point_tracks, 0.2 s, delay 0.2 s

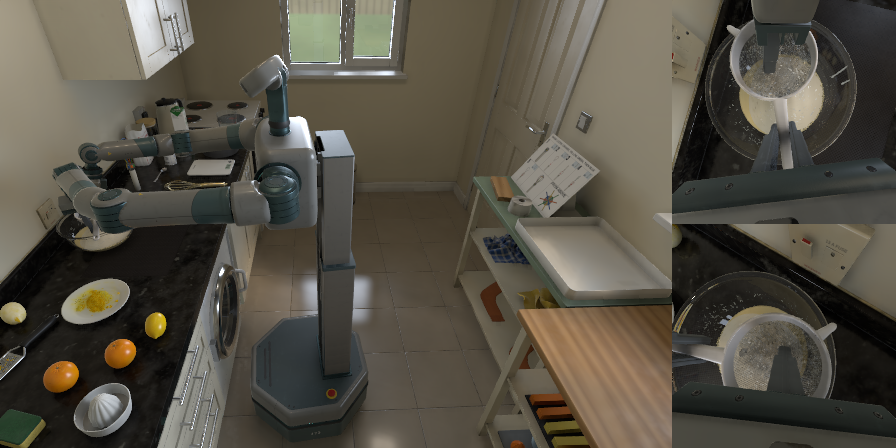R -947 -22 1509, -12 93 34, -48 -36 80, 0. L -874 16 1396, -13 65 75, 89 -25 37, 19. Base. Camera 950, 2 -81 -58
0: (92.7, 188.3, 1.468)
1: (95.5, 218.4, 1.501)
2: (95.7, 216.6, 1.517)
10: (84.1, 204.9, 1.305)
11: (101.9, 226.0, 1.403)
12: (90.0, 228.6, 1.388)
base: (0.000, 0.000, 0.000)

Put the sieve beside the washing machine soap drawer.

0: (92.8, 185.7, 1.471)
1: (95.7, 215.7, 1.505)
2: (95.8, 214.0, 1.521)
10: (83.8, 204.8, 1.303)
11: (100.2, 226.5, 1.398)
12: (91.2, 228.5, 1.387)
